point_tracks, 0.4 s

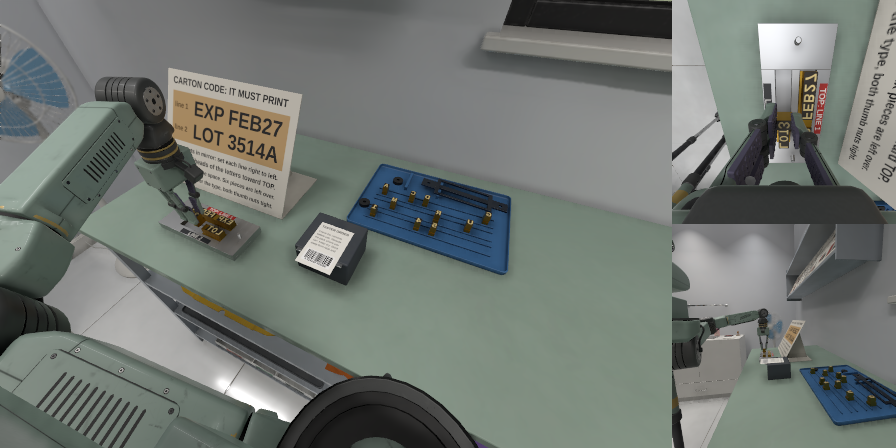R -326 -29 608, 0 69 73, 45 -65 61, 17. Base. Head 21 46. Camera 1320, 0 -69 -73
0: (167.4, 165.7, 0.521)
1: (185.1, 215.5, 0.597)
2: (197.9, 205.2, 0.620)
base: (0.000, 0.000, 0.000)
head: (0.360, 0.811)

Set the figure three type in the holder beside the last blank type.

0: (171.3, 173.0, 0.534)
1: (189.1, 220.0, 0.611)
2: (199.6, 211.4, 0.631)
